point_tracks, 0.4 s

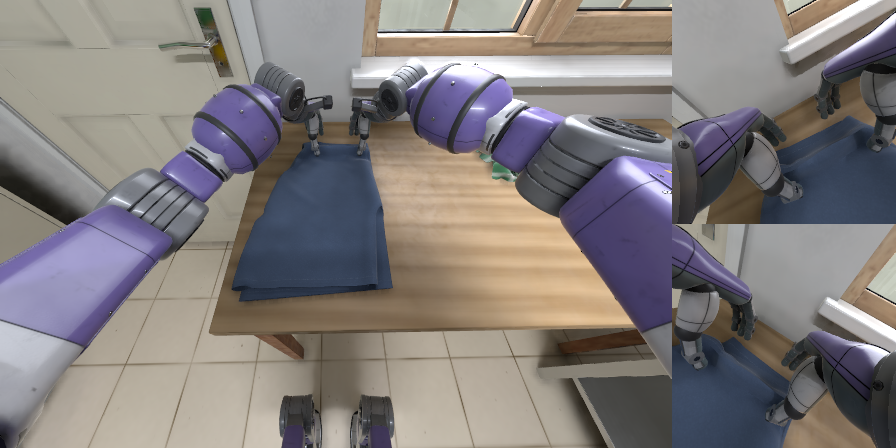R 58 -232 623, -18 53 83, -16 -85 50, 68, tips 15 6 125, 21 87 125, 4 89 125, -13 90 122. L -50 -230 621, 17 52 84, -3 85 -53, 70, tips 15 -5 124, 21 -89 125, 4 -90 125, -13 -90 122. Base. Head 0 54. Camera 1214, 0 -58 -81
0: (368.8, 96.6, 0.523)
1: (359.2, 150.4, 0.601)
2: (352.6, 129.6, 0.645)
3: (0.015, 0.006, 0.125)
4: (0.021, 0.087, 0.125)
5: (0.004, 0.089, 0.125)
6: (-0.013, 0.090, 0.122)
10: (304.7, 96.9, 0.521)
11: (315.6, 150.9, 0.598)
12: (318.0, 129.7, 0.645)
13: (0.015, -0.005, 0.124)
14: (0.021, -0.089, 0.125)
15: (0.004, -0.090, 0.125)
16: (-0.013, -0.090, 0.122)
base: (0.000, 0.000, 0.000)
head: (-0.001, 0.950)

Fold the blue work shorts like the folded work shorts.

0: (367.9, 104.1, 0.524)
1: (359.3, 156.6, 0.602)
2: (353.5, 136.3, 0.646)
3: (0.015, 0.007, 0.125)
4: (0.021, 0.088, 0.125)
5: (0.004, 0.087, 0.125)
6: (-0.013, 0.088, 0.122)
10: (308.8, 101.8, 0.529)
11: (317.7, 154.9, 0.603)
12: (320.0, 134.9, 0.651)
15: (0.004, -0.088, 0.125)
16: (-0.013, -0.088, 0.122)
base: (0.000, 0.000, 0.001)
